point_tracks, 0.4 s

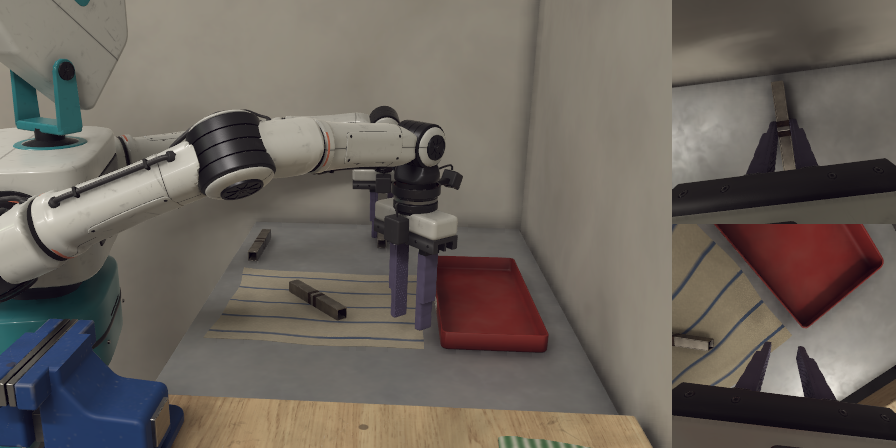R 112 135 1063, -1 95 30, 59 25 -77, 44. L 102 15 1582, 1 84 54, 100 2 -5, 21. Base. Camera 505, 0 -95 -30
0: (412.9, 237.3, 1.026)
1: (395.9, 305.9, 1.087)
2: (424.2, 320.7, 1.038)
10: (382.1, 182.8, 1.517)
11: (389.9, 230.0, 1.581)
12: (371.5, 229.7, 1.583)
base: (0.000, 0.000, 0.000)

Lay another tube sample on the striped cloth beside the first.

10: (381.6, 169.7, 1.504)
11: (387.2, 217.9, 1.567)
12: (374.1, 217.5, 1.570)
